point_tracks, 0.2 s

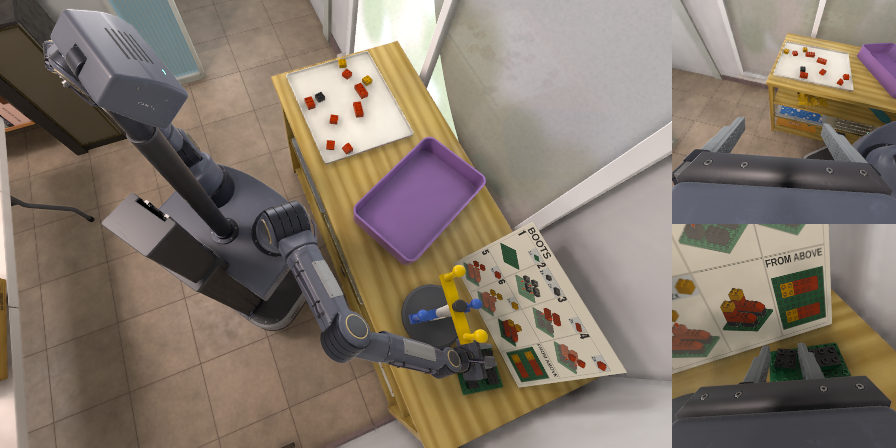R 464 396 1041, 81 13 58, 10 93 -35, 39. L -567 -466 1058, 66 -16 74, 52 81 -29, 110. Base. Camera 1156, 2 -35 -94
0: (465.2, 358.0, 0.972)
1: (486.0, 343.7, 1.051)
2: (491.1, 364.5, 1.030)
10: (105.7, 64.4, 0.970)
11: (158.3, 86.1, 1.039)
12: (143.1, 57.5, 1.077)
base: (0.000, 0.000, 0.000)

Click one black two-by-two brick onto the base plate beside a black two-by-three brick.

0: (463.1, 353.5, 0.983)
1: (486.8, 343.0, 1.056)
2: (489.8, 364.9, 1.034)
10: (105.7, 64.5, 0.970)
11: (158.3, 86.2, 1.039)
12: (143.1, 57.6, 1.077)
